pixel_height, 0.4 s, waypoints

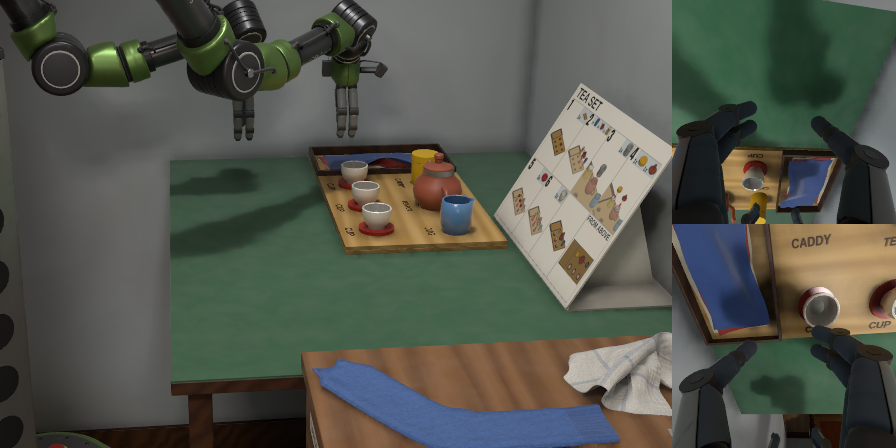R 26 629 2197, -1 100 5, 14 5 -99, 59, tips 0 -39 146, 12 38 146, -12 37 147. L -178 630 2165, 0 100 5, -14 -5 99, 60, tips 0 39 146, 12 -38 147, -12 -38 147. Base. Camera 763, 1 36 93, 100 -2 0

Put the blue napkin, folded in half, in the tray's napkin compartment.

R342122133500500500501t500500500i500500500m500500500 L241125133500500500501t500500500i500500500m500500500 B403531500
